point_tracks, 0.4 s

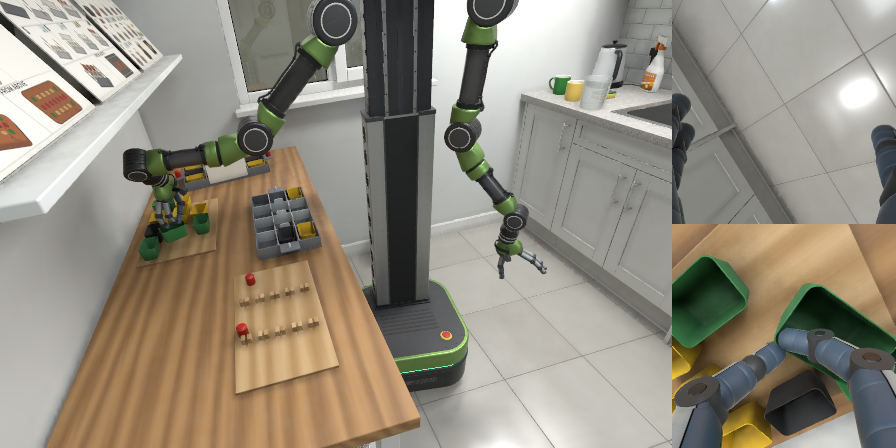R -530 -16 1238, 9 85 53, -27 53 -80, 12, tips 0 -7 145, 12 5 143, -12 37 147. L 686 178 1374, 52 82 23, -70 26 67, 126, tips 0 75 145, 12 -74 147, -12 -74 147. Base. Camera 1539, -10 -84 -53
0: (164.2, 185.8, 1.175)
1: (178.9, 215.7, 1.251)
2: (173.0, 220.6, 1.226)
3: (0.000, -0.007, 0.145)
4: (0.012, 0.005, 0.143)
5: (-0.012, 0.037, 0.147)
10: (506.9, 244.9, 1.347)
11: (500.8, 274.5, 1.423)
12: (541.6, 267.6, 1.326)
13: (0.000, 0.075, 0.145)
14: (0.012, -0.074, 0.147)
15: (-0.012, -0.074, 0.147)
base: (0.000, 0.000, 0.000)

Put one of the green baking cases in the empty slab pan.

0: (189.4, 166.7, 1.173)
1: (200.6, 198.4, 1.246)
2: (199.0, 201.3, 1.230)
3: (0.000, -0.005, 0.144)
4: (0.012, 0.003, 0.142)
